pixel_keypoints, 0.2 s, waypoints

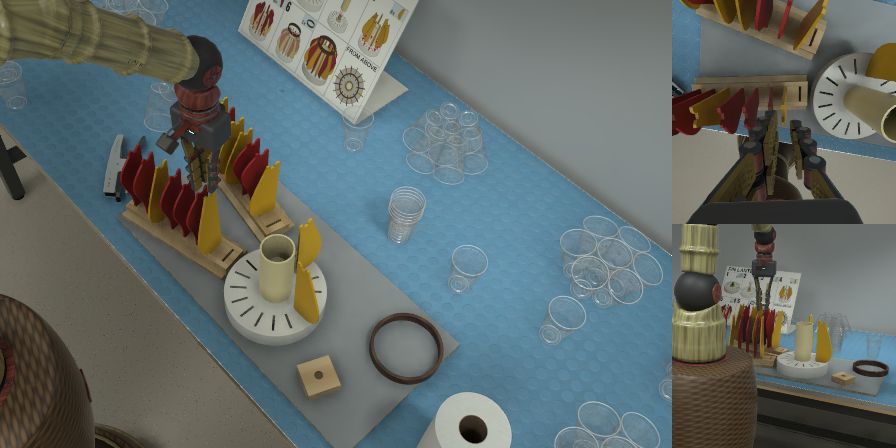R -237 -80 1276, -9 59 80, 85 47 -25, 14. Base. Camera 2096, 9 -58 -81

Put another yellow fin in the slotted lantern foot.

R366370504363429504378443504 B501500500
